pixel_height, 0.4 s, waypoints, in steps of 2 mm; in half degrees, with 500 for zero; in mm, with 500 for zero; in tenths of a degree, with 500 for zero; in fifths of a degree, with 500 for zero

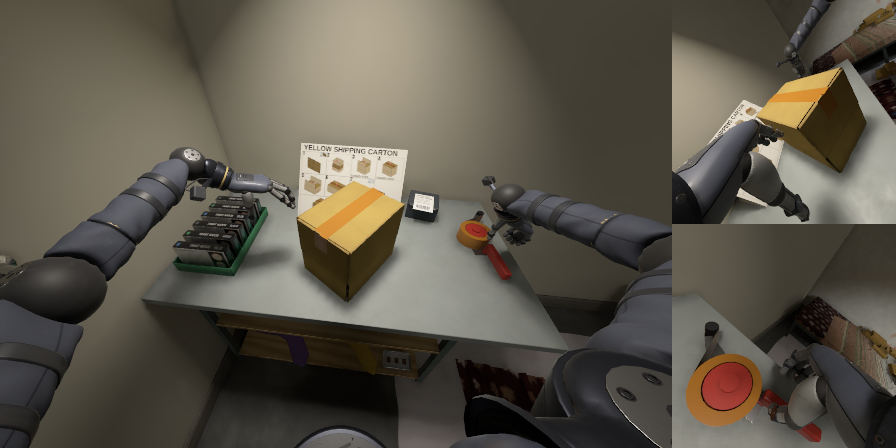R 544 524 534, -2 99 14, 99 1 10, 44, tips 15 17 124, 21 76 125, 4 76 125, -12 77 121, -28 78 109. L -178 390 494, 26 96 7, -92 27 -28, 96, tips 15 13 123, 21 -106 124, 4 -106 125, -13 -107 122, -28 -104 102. Base. Head -19 41. Camera 1397, 0 66 75, 100 0 0

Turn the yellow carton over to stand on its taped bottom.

R474228442501479516506t500498500i500502500m500502500r500503500l500503500 L268219497477446505472t500480501i500519501m500519500r500517500l501512506 B500500500 E501500
